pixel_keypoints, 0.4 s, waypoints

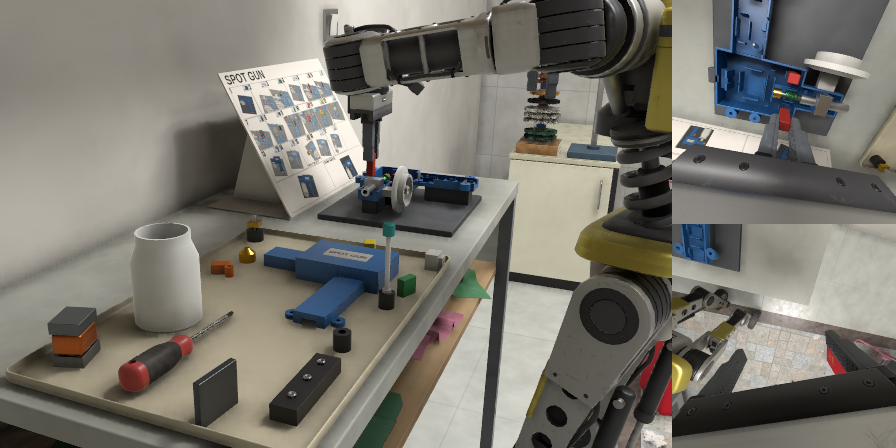R 435 -287 1428, -1 95 31, -4 -31 95, 110. L 69 -139 1323, 0 95 31, -39 28 -87, 15. Base. Camera 391, 1 -95 -31

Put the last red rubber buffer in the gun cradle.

R708210500 L534313503530406505535402501 B500500500
